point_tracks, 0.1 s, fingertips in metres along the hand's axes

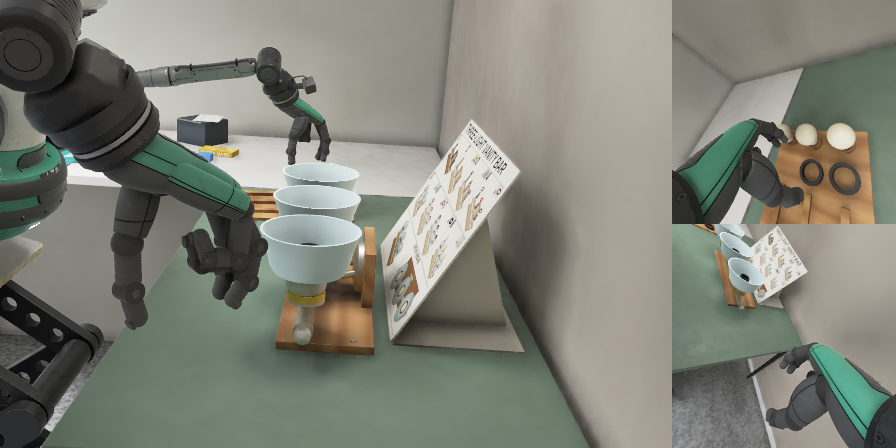R -114 55 548, -5 96 29, 75 -15 64, 62, tips 14 8 124, 23 85 125, 6 85 126, -10 40 66, -22 39 60. L -63 -145 1583, -7 95 30, -70 17 -69, 70, tips 15 -4 124, 24 -89 125, 7 -90 125, -10 -40 66, -21 -39 59. Base. Camera 457, 6 -95 -30
0: (182.1, 138.5, 0.514)
1: (132.8, 308.7, 0.522)
2: (229.1, 285.1, 0.575)
3 thumb: (0.014, 0.008, 0.124)
4 index: (0.023, 0.085, 0.125)
5 middle: (0.006, 0.085, 0.126)
6 ring: (-0.010, 0.040, 0.066)
7 little: (-0.022, 0.039, 0.060)
10: (309.0, 100.6, 1.547)
11: (290.4, 158.2, 1.552)
12: (320.6, 153.9, 1.614)
13 thumb: (0.015, -0.004, 0.124)
14 index: (0.024, -0.089, 0.125)
15 middle: (0.007, -0.090, 0.125)
16 ring: (-0.010, -0.040, 0.066)
17 little: (-0.021, -0.039, 0.059)
base: (0.000, 0.000, 0.000)

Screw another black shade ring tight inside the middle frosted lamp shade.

0: (182.4, 138.8, 0.513)
1: (133.0, 309.1, 0.522)
2: (229.5, 285.3, 0.575)
3 thumb: (0.015, 0.008, 0.124)
6 ring: (-0.010, 0.041, 0.065)
7 little: (-0.021, 0.039, 0.060)
10: (308.0, 121.3, 1.560)
11: (291.7, 179.0, 1.561)
12: (317.5, 172.6, 1.631)
15 middle: (0.006, -0.090, 0.125)
17 little: (-0.021, -0.039, 0.060)
base: (0.000, 0.000, -0.001)
